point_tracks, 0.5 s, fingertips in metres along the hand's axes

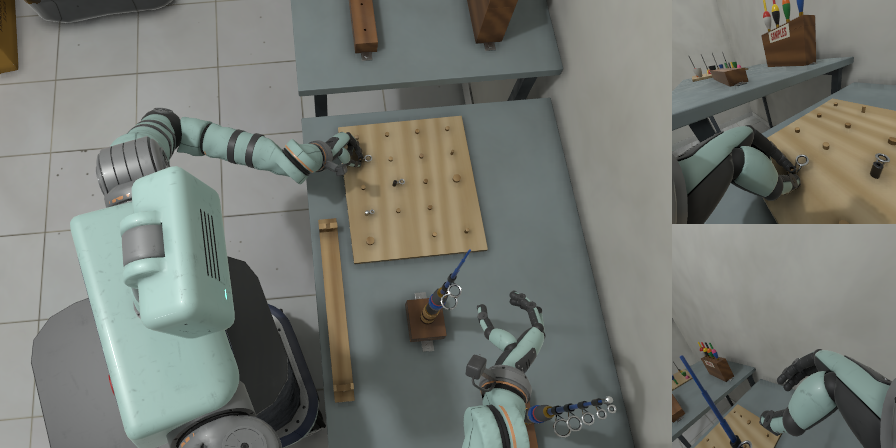R 236 117 909, -28 -59 75, 95 -30 11, 38, tips 13 14 104, 18 64 105, 4 65 105. L 50 -145 1415, 56 39 73, -21 92 -33, 0, tips 13 -30 104, 14 -48 104, 5 -37 59. Base. Camera 1305, 0 -34 -94
0: (542.8, 368.5, 0.818)
1: (480.5, 310.9, 0.906)
2: (517.1, 298.2, 0.912)
3 thumb: (0.013, 0.014, 0.104)
4 index: (0.018, 0.064, 0.105)
5 middle: (0.004, 0.065, 0.105)
10: (326.7, 131.7, 1.328)
11: (356.5, 162.3, 1.412)
12: (358.3, 154.3, 1.418)
13 thumb: (0.013, -0.030, 0.104)
14 index: (0.014, -0.048, 0.104)
15 middle: (0.005, -0.037, 0.059)
base: (0.000, 0.000, 0.000)

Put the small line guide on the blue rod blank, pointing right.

0: (542.7, 368.3, 0.818)
1: (480.2, 310.7, 0.906)
2: (517.3, 298.0, 0.912)
4 index: (0.018, 0.064, 0.106)
5 middle: (0.004, 0.065, 0.106)
10: (326.6, 130.4, 1.323)
11: (356.6, 161.1, 1.406)
12: (358.3, 153.2, 1.413)
13 thumb: (0.014, -0.036, 0.102)
14 index: (0.014, -0.045, 0.104)
15 middle: (0.005, -0.037, 0.056)
